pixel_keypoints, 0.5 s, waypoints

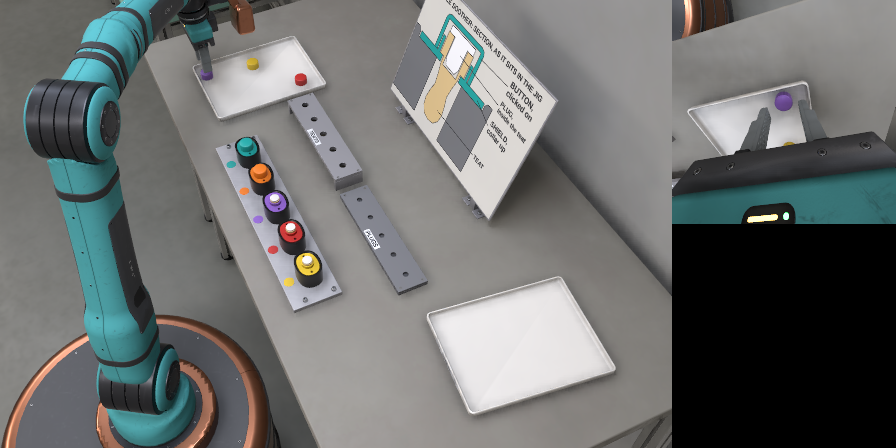R -302 -373 1738, 5 63 78, -40 -70 59, 40. Camera 2003, -4 -63 -78

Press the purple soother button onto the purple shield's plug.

R361207514
